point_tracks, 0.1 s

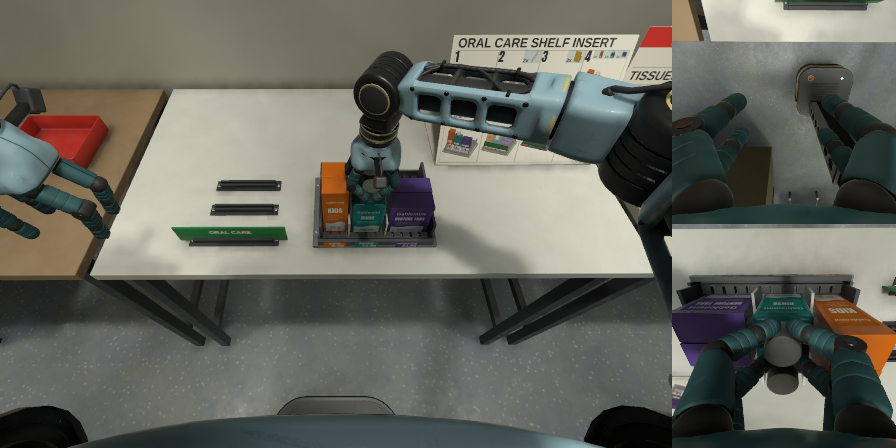R 66 -68 613, 0 53 85, -100 1 0, 3, tips 19 -10 129, 19 9 130, -19 13 130, -19 -15 130. L -331 -8 395, 0 54 84, 100 0 0, 67, tips 19 41 131, 19 -41 131, -19 -43 131, -19 43 131. Base. Head 0 57. Camera 1482, 0 -54 -84
0: (375.9, 141.2, 0.512)
1: (375.2, 187.6, 0.613)
2: (363.2, 187.7, 0.613)
3: (0.019, -0.010, 0.129)
4: (0.019, 0.009, 0.130)
5: (-0.019, 0.013, 0.130)
6: (-0.019, -0.015, 0.130)
10: (-21.6, 144.6, 0.294)
11: (104.0, 217.0, 0.395)
12: (34.6, 217.0, 0.394)
13: (0.019, 0.041, 0.131)
14: (0.019, -0.041, 0.131)
15: (-0.019, -0.043, 0.131)
16: (-0.019, 0.043, 0.131)
base: (0.000, 0.000, 0.000)
head: (0.000, 0.994)

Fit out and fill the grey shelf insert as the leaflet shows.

0: (375.8, 141.6, 0.512)
1: (381.8, 187.9, 0.614)
2: (356.5, 188.1, 0.614)
3: (0.018, -0.024, 0.131)
4: (0.019, 0.024, 0.132)
5: (-0.019, 0.024, 0.131)
6: (-0.019, -0.024, 0.131)
10: (-21.6, 144.5, 0.294)
11: (103.9, 216.9, 0.395)
12: (34.7, 216.9, 0.395)
14: (0.019, -0.042, 0.131)
